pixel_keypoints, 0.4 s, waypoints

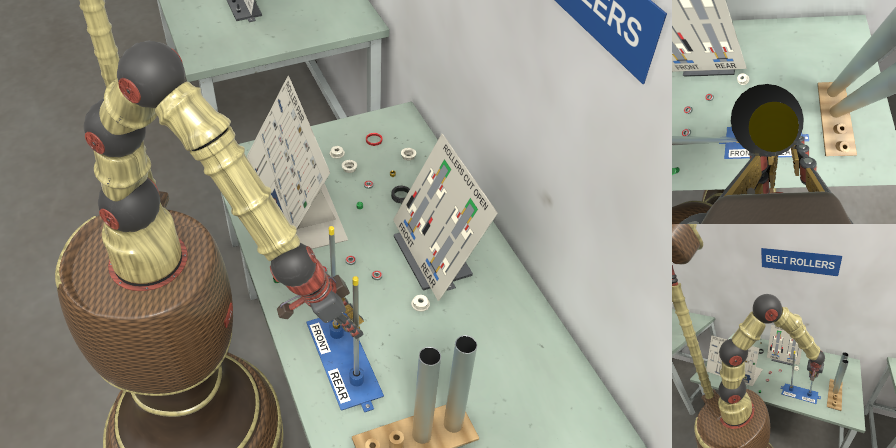R 37 216 1598, 41 51 75, 34 68 -65, 16. Base. Camera 1539, -3 -68 -73

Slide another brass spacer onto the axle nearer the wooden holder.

R493658548514684543518698548 B500500500
